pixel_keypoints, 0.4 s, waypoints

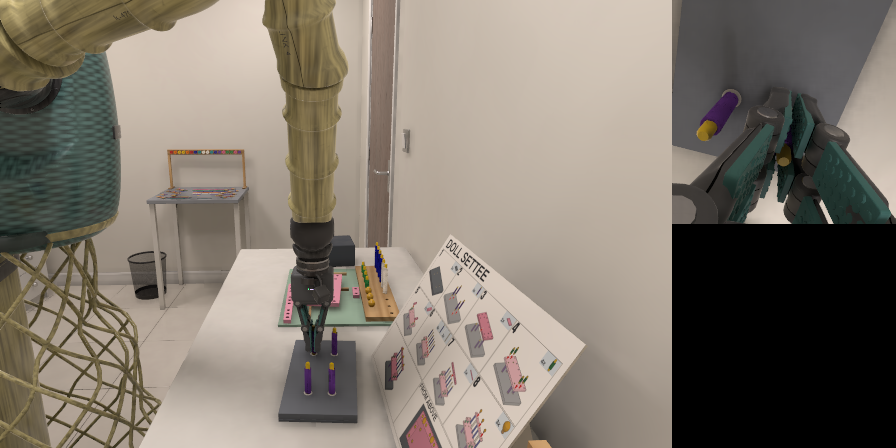R -45 231 883, 0 97 24, -100 -1 2, 4. Base. Camera 493, 0 -97 -25

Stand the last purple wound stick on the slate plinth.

R476592502482673502473673502 B500500500
